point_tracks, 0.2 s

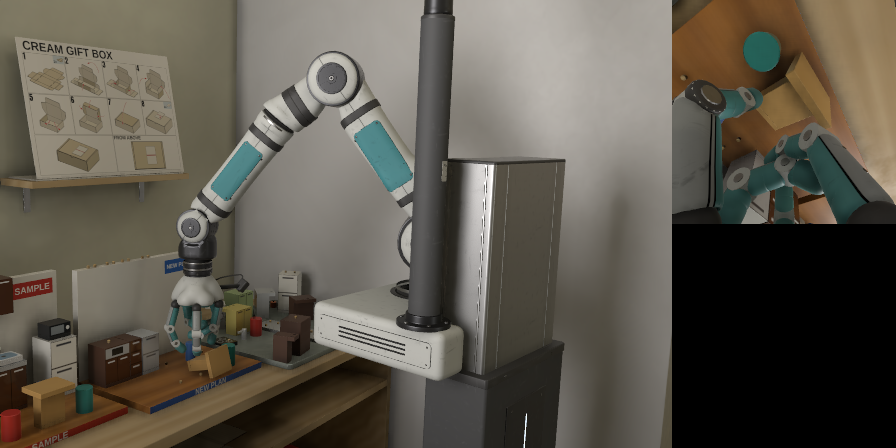R -289 251 1456, -3 99 14, -46 12 -88, 56, tips 0 -45 147, -14 4 121, 19 26 147, -18 26 147, 20 7 92. Base. Camera 534, 3 -99 -14
0: (196.8, 286.9, 1.439)
1: (208.1, 338.2, 1.490)
2: (185.1, 347.9, 1.423)
3: (0.000, -0.045, 0.147)
4: (-0.014, 0.004, 0.121)
5: (0.019, 0.026, 0.147)
6: (-0.018, 0.026, 0.147)
7: (0.020, 0.007, 0.092)
base: (0.000, 0.000, 0.000)

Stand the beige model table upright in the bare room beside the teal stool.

3: (0.000, -0.047, 0.147)
4: (-0.016, 0.005, 0.118)
5: (0.018, 0.025, 0.147)
6: (-0.018, 0.025, 0.147)
7: (0.020, 0.007, 0.094)
